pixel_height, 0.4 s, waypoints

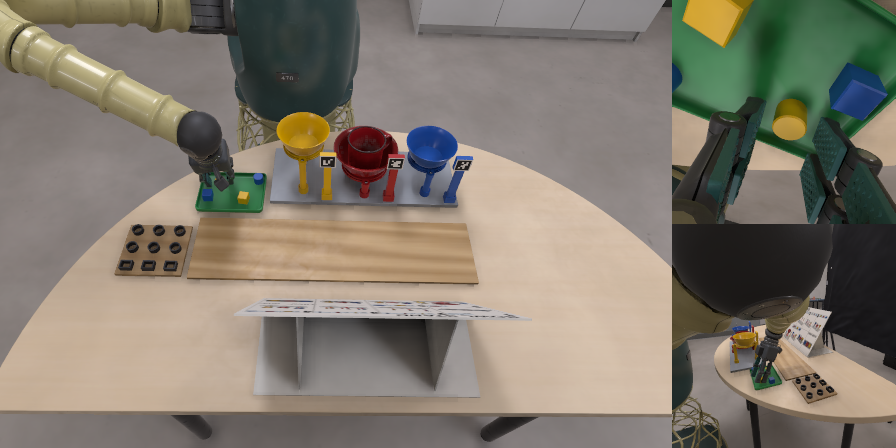R -260 789 711, -7 92 39, -98 0 -18, 39. Camera 827, 3 81 58, 100 -4 0

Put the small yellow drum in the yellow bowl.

R217173038499500500461
